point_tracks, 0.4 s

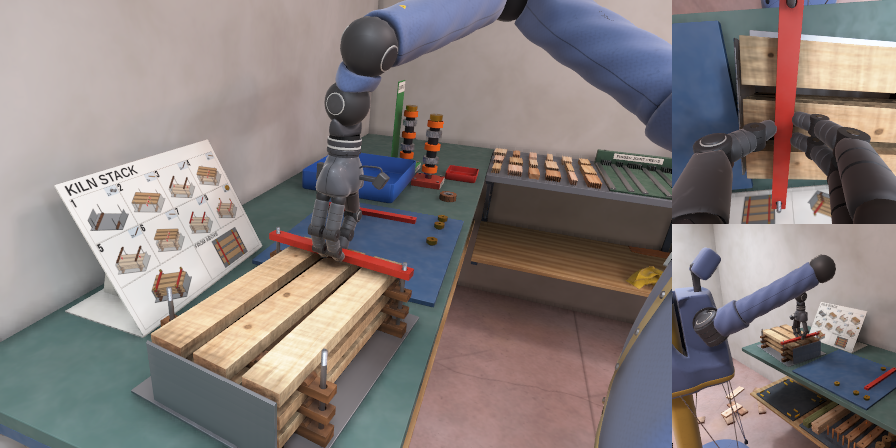R 2 42 851, -6 93 36, -49 29 -83, 18, tips 0 -21 176, 15 19 178, -15 19 178. Base. Camera 1372, 5 -92 -39
0: (340.5, 184.0, 0.808)
1: (340.9, 241.9, 0.867)
2: (331.2, 248.5, 0.835)
3: (0.000, -0.021, 0.176)
4: (0.015, 0.019, 0.178)
5: (-0.015, 0.019, 0.178)
base: (0.000, 0.000, 0.000)

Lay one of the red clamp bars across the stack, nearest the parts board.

0: (340.7, 187.9, 0.810)
1: (341.2, 245.3, 0.870)
2: (331.2, 252.2, 0.837)
3: (0.000, -0.023, 0.176)
4: (0.015, 0.021, 0.178)
5: (-0.015, 0.021, 0.178)
